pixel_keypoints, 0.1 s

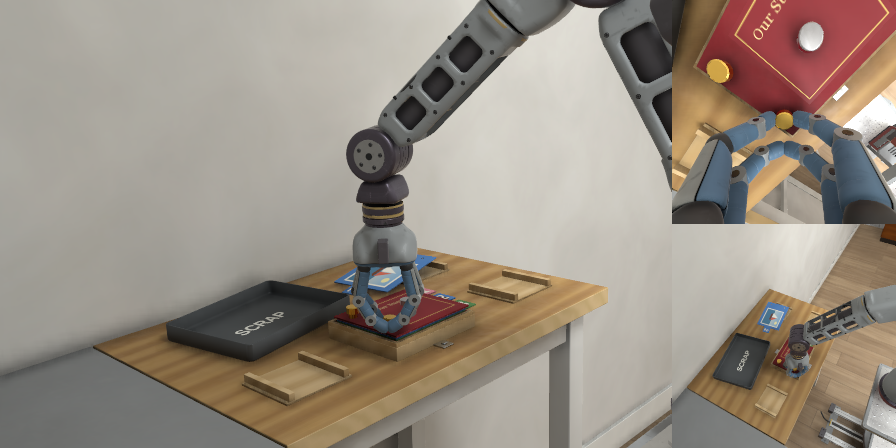R 78 142 1225, 6 97 24, 99 -4 -12, 15, tips 19 -14 146, 18 16 146, -18 5 142, -18 -6 143. Base. Camera 492, -6 -97 -24

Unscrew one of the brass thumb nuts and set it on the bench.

R553524501552643496563638506t500516493i500476490m500487494r500513494 B500500500
